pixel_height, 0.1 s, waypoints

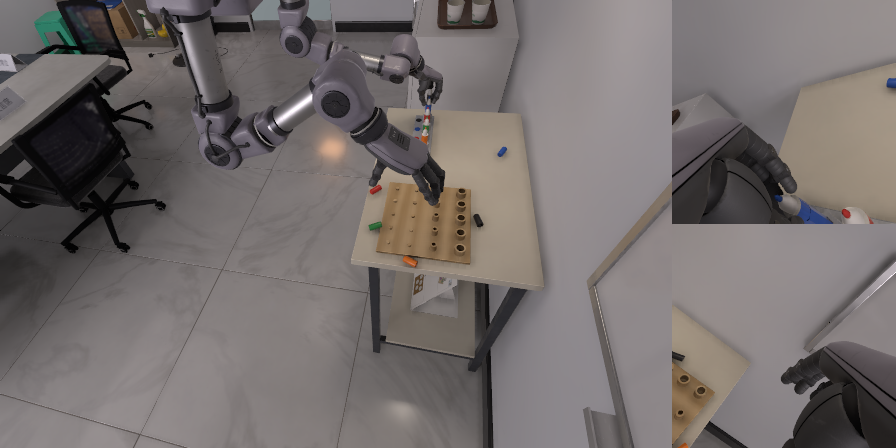R 81 492 493, 0 100 0, 97 0 -23, 96, tips 15 -12 123, 26 105 124, 5 106 125, -16 106 122, -40 102 103. L 249 716 1113, -1 100 -1, -89 -2 -46, 20, tips 14 -29 124, 22 -64 126, 5 -64 125, -11 -40 66, -27 -38 59. Base. Camera 849, -8 77 63, 100 10 0

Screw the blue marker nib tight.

R403183357501501500500 L428100133502439499500t500501500i500500500m500499500r500500500l500500500 B500500500
